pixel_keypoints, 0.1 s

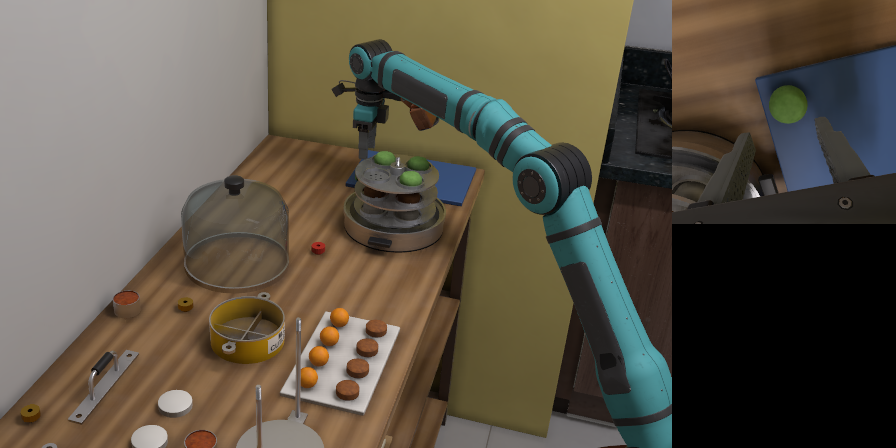R 75 -182 2140, -3 86 51, 30 -48 83, 57. Camera 1019, 3 -86 -50

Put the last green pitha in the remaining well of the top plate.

R530337512524415511533396511
